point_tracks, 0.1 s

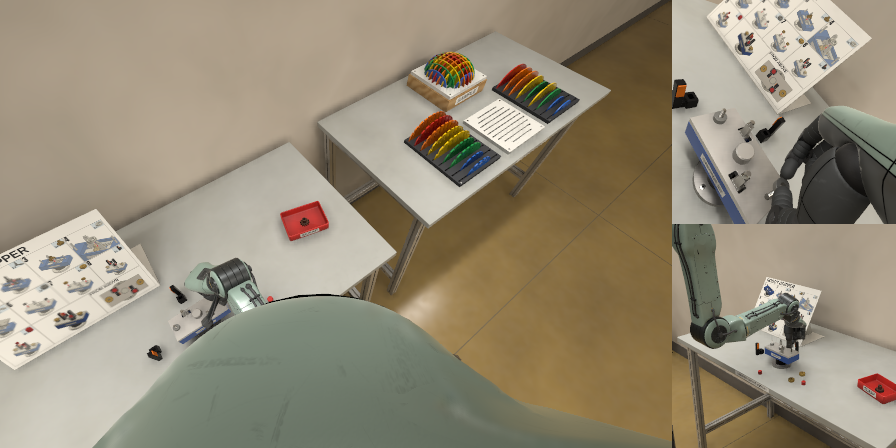R -347 206 908, 0 53 85, -89 -38 24, 3, tips 22 39 129, 25 69 131, 8 53 80, -13 50 71. Base. Camera 988, 0 -53 -85
0: (197.4, 279.5, 0.807)
1: (216.0, 297.4, 0.906)
2: (209.5, 293.9, 0.911)
3: (0.022, 0.039, 0.129)
4: (0.025, 0.069, 0.131)
5: (0.008, 0.053, 0.080)
6: (-0.013, 0.050, 0.071)
base: (0.000, 0.000, 0.000)

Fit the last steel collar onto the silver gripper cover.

0: (198.8, 278.9, 0.811)
1: (216.2, 297.3, 0.909)
2: (210.6, 294.3, 0.914)
3: (0.023, 0.043, 0.127)
4: (0.025, 0.066, 0.129)
5: (0.008, 0.053, 0.081)
6: (-0.013, 0.051, 0.071)
base: (0.000, 0.000, -0.001)
